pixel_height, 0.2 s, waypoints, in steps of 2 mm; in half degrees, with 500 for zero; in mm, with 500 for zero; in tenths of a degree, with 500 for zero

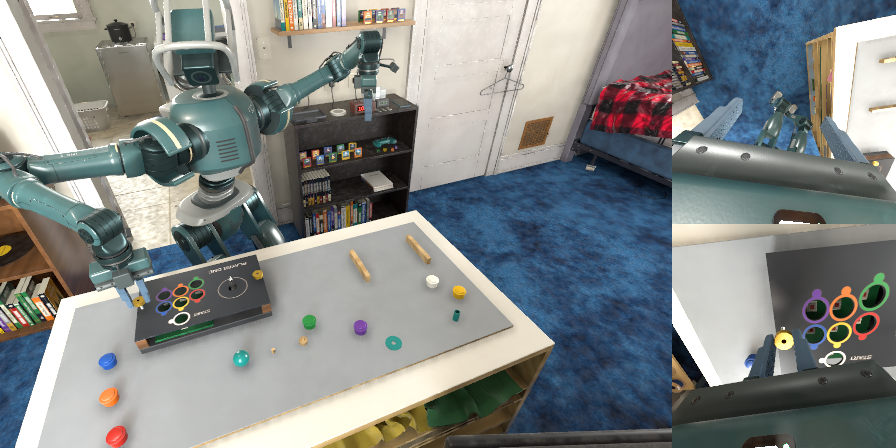R -474 619 576, 1 100 0, 88 -1 48, 25. L 95 402 1200, 0 100 0, -3 0 -100, 110. Base. Camera 1573, -1 58 81, 100 2 0

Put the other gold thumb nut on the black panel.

R136298476500500500476 L366110586500501500500 B501500500
